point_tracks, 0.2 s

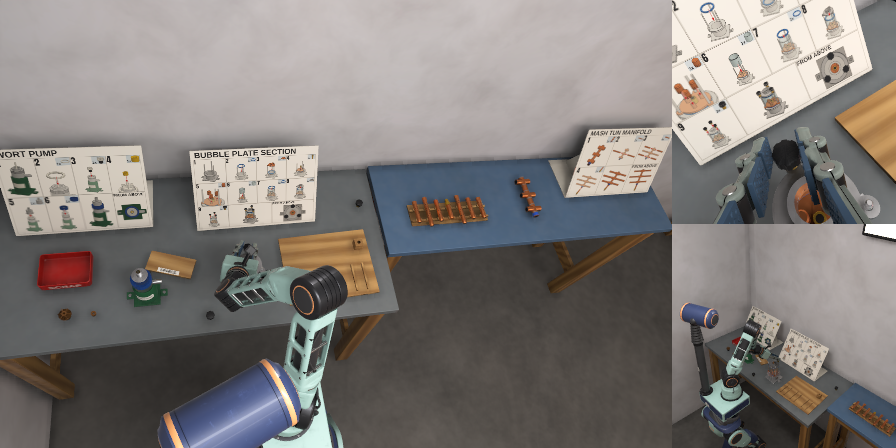R -274 74 1534, -2 -38 92, 97 20 11, 25. Base. Camera 1598, 18 -47 -86
0: (240.3, 264.9, 1.423)
1: (238.9, 245.5, 1.531)
2: (253.5, 248.3, 1.536)
base: (0.000, 0.000, 0.000)

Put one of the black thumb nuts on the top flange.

0: (240.5, 264.7, 1.423)
1: (236.2, 244.8, 1.531)
2: (256.6, 248.7, 1.537)
